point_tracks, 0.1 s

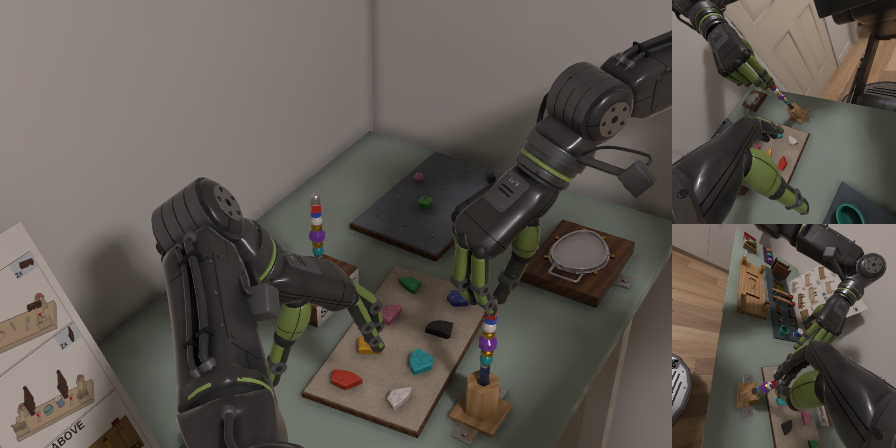R 167 76 956, 4 82 57, -91 26 -32, 2, tips 13 40 124, 24 57 126, 6 56 125, -9 40 59, -21 40 53. L -12 138 939, 5 82 56, -90 28 -33, 96, tips 15 12 123, 21 -106 124, 4 -106 125, -13 -107 122, -28 -104 102. Base. Camera 789, -3 -82 -57
0: (501.3, 200.6, 0.887)
1: (502.4, 292.5, 0.959)
2: (485.0, 298.4, 0.952)
3: (0.013, 0.040, 0.124)
4: (0.024, 0.057, 0.126)
5: (0.006, 0.056, 0.125)
6: (-0.009, 0.040, 0.059)
7: (-0.021, 0.040, 0.053)
10: (316.3, 263.9, 0.871)
11: (271.5, 375.2, 0.919)
12: (372.9, 338.4, 0.958)
13: (0.015, 0.012, 0.123)
14: (0.021, -0.106, 0.124)
15: (0.004, -0.106, 0.125)
16: (-0.013, -0.107, 0.122)
17: (-0.028, -0.104, 0.102)
base: (0.000, 0.000, 0.000)

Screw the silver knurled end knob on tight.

0: (501.6, 201.0, 0.888)
1: (503.7, 295.3, 0.957)
2: (484.9, 296.9, 0.956)
3: (0.016, 0.051, 0.120)
4: (0.022, 0.050, 0.123)
5: (0.006, 0.049, 0.122)
6: (-0.010, 0.041, 0.057)
7: (-0.021, 0.040, 0.052)
10: (316.1, 264.2, 0.871)
11: (271.4, 375.5, 0.920)
12: (372.8, 338.7, 0.958)
